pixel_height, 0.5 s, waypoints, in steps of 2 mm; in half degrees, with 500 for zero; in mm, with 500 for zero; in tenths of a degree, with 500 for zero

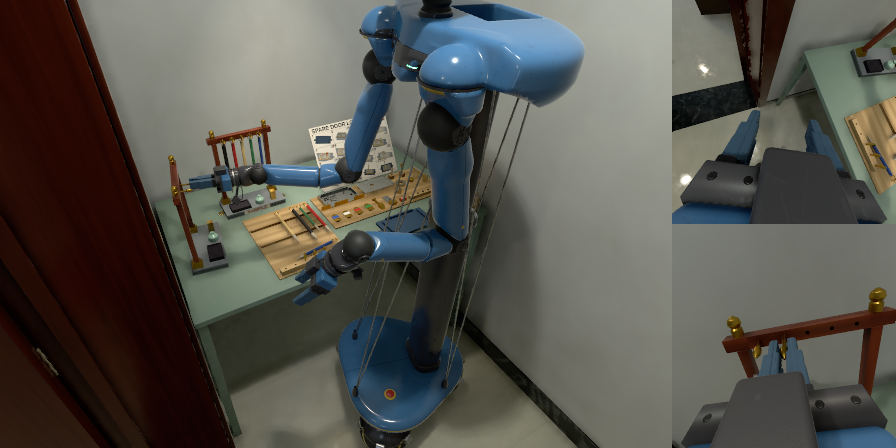R -492 726 1169, -95 -3 -32, -32 0 95, 11. L -100 788 736, -66 75 9, 0 -11 99, 62. Base. Camera 1851, -1 61 79, 100 1 0

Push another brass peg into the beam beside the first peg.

R186184563501500496498 L300288532499500499499 B500500500
